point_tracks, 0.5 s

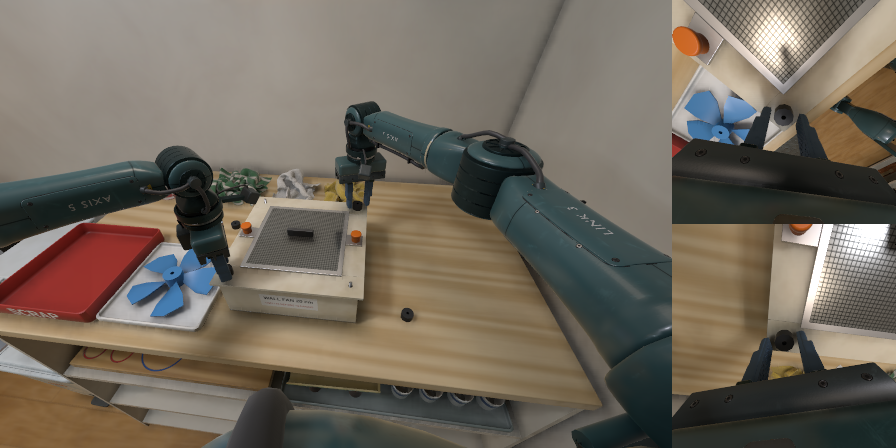R 57 -58 686, 0 76 65, -97 16 -19, 36. L -219 83 520, 0 76 65, 42 59 -69, 36. Base. Camera 537, 0 -76 -65
0: (359.9, 157.5, 0.608)
1: (367.3, 198.8, 0.691)
2: (346.7, 202.0, 0.681)
10: (203.0, 218.2, 0.442)
11: (224.6, 276.2, 0.500)
12: (220.8, 255.9, 0.539)
base: (0.000, 0.000, 0.000)

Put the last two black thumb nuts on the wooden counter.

0: (359.8, 157.4, 0.608)
1: (360.6, 201.7, 0.682)
2: (353.5, 199.0, 0.691)
10: (203.1, 217.9, 0.442)
11: (219.0, 269.2, 0.513)
12: (226.3, 261.9, 0.527)
